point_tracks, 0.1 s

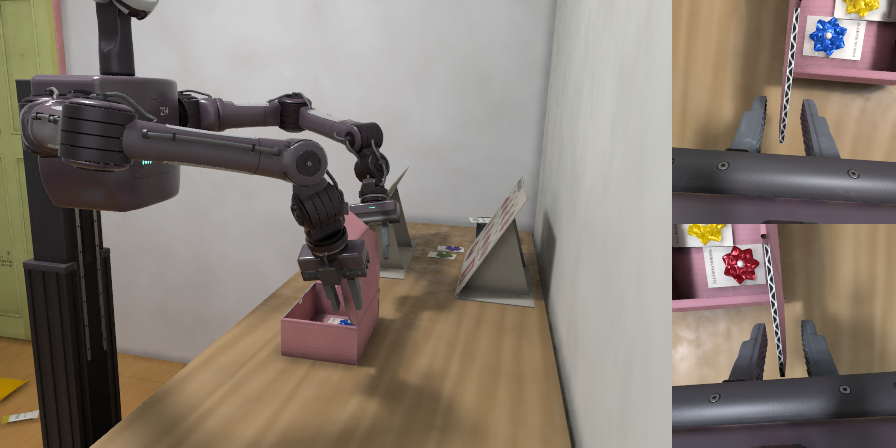R 19 139 1001, 24 81 54, 96 -9 -28, 30. L 95 70 1298, 5 98 -20, -96 10 26, 30. Base. Camera 503, 2 -97 -23
0: (329.4, 248.1, 0.937)
1: (332.3, 302.0, 1.008)
2: (359.4, 300.4, 0.994)
10: (373.1, 203.0, 1.322)
11: (365.6, 254.5, 1.304)
12: (387.0, 252.7, 1.291)
base: (0.000, 0.000, 0.000)

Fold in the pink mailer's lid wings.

0: (327.5, 248.3, 0.938)
1: (338.8, 301.7, 1.005)
2: (351.1, 301.1, 0.998)
10: (371.9, 203.4, 1.323)
11: (371.3, 254.3, 1.301)
12: (380.0, 253.5, 1.296)
